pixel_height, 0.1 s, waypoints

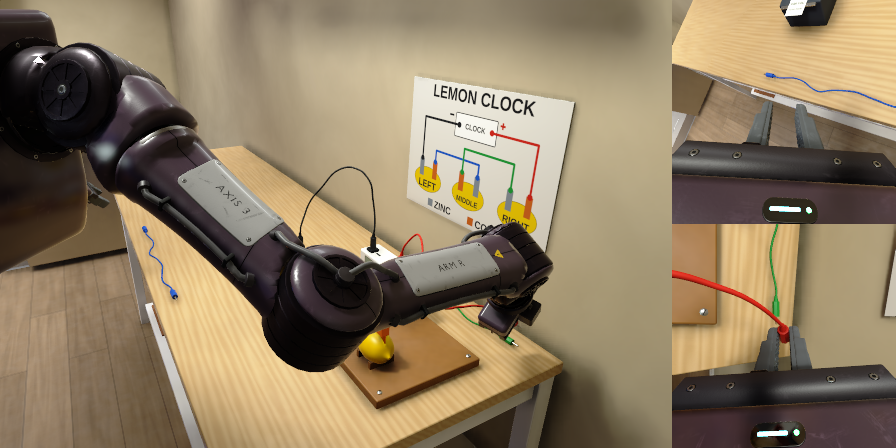R 307 483 704, 32 75 58, 59 -64 49, 12. L -546 383 1038, 15 63 76, 65 52 -56, 25. Base. Camera 574, 0 40 92, 100 0 0

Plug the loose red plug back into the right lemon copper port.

R499311106511517510489 L098196191500499499500 B500500500
